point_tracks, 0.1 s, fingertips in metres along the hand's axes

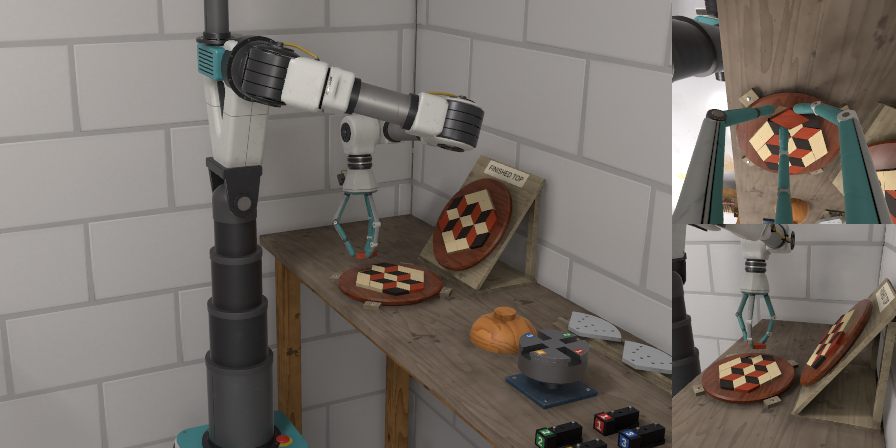R 64 67 2212, 3 99 17, 100 -4 6, 33, tips 0 -22 199, 21 11 200, -20 11 199. Base. Camera 1596, 0 -95 -30
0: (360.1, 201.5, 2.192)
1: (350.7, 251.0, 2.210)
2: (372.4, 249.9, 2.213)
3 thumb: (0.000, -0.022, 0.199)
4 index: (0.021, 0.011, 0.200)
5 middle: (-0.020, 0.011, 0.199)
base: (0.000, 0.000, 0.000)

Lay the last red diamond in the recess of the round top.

0: (357.8, 202.8, 2.182)
1: (352.9, 252.8, 2.195)
2: (367.8, 251.2, 2.205)
3 thumb: (0.000, -0.023, 0.199)
4 index: (0.015, 0.010, 0.198)
5 middle: (-0.014, 0.010, 0.198)
